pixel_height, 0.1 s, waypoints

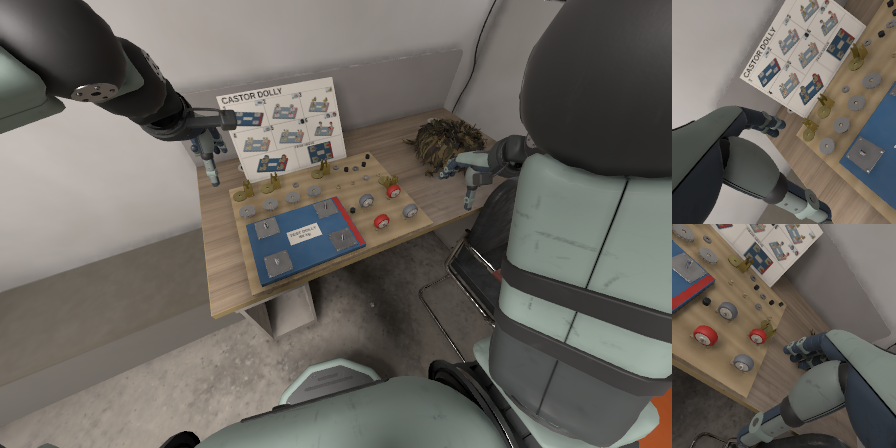R 262 343 362, 0 100 0, -22 0 97, 81, tips 13 -10 103, 18 89 104, 3 90 105, -11 90 102. L -223 264 349, 0 100 0, 22 0 -97, 81, tips 13 11 103, 20 -89 104, 5 -89 105, -9 -33 60. Base. Camera 594, 0 79 61, 100 0 0

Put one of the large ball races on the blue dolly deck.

R454189251 L217163330500500500500t500500500i500500500m500500500r500500497
